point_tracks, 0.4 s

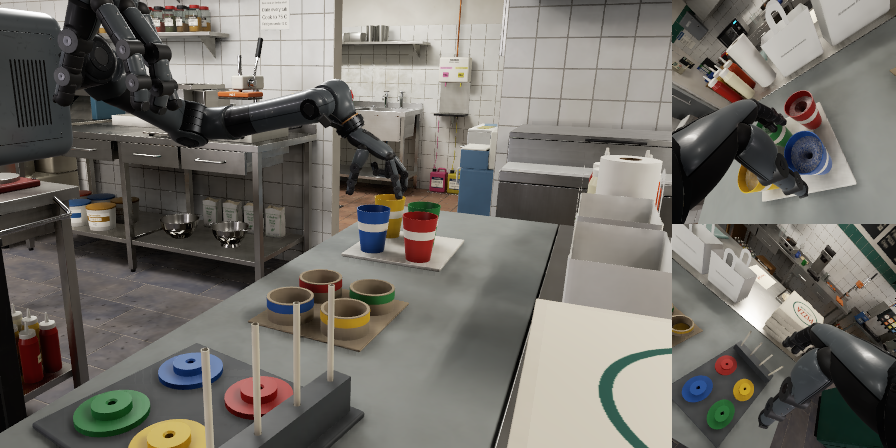R -213 -123 531, -1 96 27, 94 10 -33, 96, tips 17 -13 122, 29 106 123, 6 107 125, -18 107 121. L 85 -74 1221, -2 97 26, -98 -7 18, 92, tips 17 7 123, 29 -101 125, 6 -101 125, -13 -40 67. Camera 392, 1 -96 -26
0: (98.9, -43.7, 0.499)
1: (63.8, 92.0, 0.550)
2: (162.1, 95.5, 0.512)
3: (0.017, -0.013, 0.122)
4: (0.029, 0.106, 0.123)
5: (0.006, 0.107, 0.125)
6: (-0.018, 0.107, 0.121)
10: (376.1, 134.0, 1.190)
11: (348.6, 187.7, 1.231)
12: (399.3, 190.8, 1.211)
13: (0.017, 0.007, 0.123)
14: (0.029, -0.101, 0.125)
15: (0.006, -0.101, 0.125)
16: (-0.013, -0.040, 0.067)

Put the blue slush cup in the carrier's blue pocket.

0: (99.0, -43.7, 0.499)
1: (63.9, 92.0, 0.550)
2: (162.2, 95.4, 0.512)
10: (376.2, 134.7, 1.179)
11: (348.2, 189.9, 1.210)
12: (399.7, 190.9, 1.211)
13: (0.017, 0.008, 0.123)
16: (-0.013, -0.041, 0.067)
